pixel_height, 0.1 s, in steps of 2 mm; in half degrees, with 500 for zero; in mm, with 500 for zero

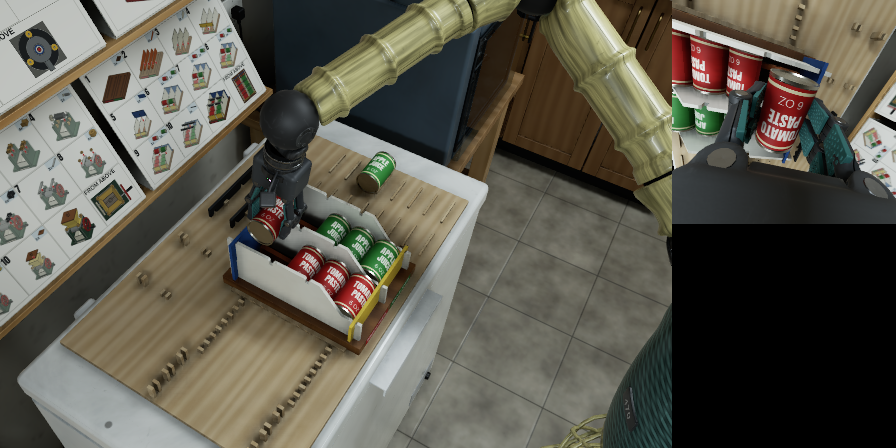R -75 844 760, -13 99 8, -85 -16 51, 53. Camera 1884, 3 75 66, 100 -4 0

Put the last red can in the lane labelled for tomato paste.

R272217518500500501490
